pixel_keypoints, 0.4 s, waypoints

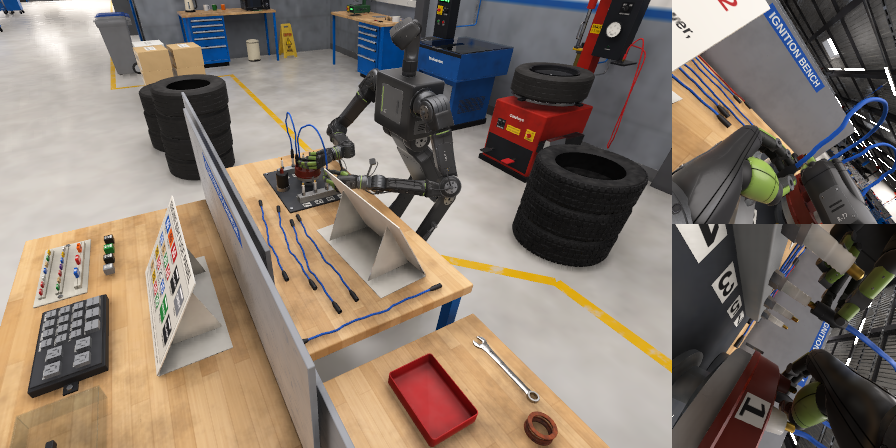R -151 -274 1632, -99 0 15, -13 53 -84, 7, tips 5 36 122, 24 58 126, 6 60 127, -10 43 56, -22 42 51. L -35 -221 1577, -73 -42 54, 68 -41 61, 9, tips 16 -34 124, 25 -58 126, 6 -59 125, -10 -43 56, -22 -42 51. Base. Camera 1708, 0 -81 -59

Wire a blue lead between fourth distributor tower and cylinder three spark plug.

R492406498466403504464410493t506488501i500513499m500511498r500498503l500498503 L512440507492425504490426509t504464482i495519492m499520489r500500499l500500499 B501499500
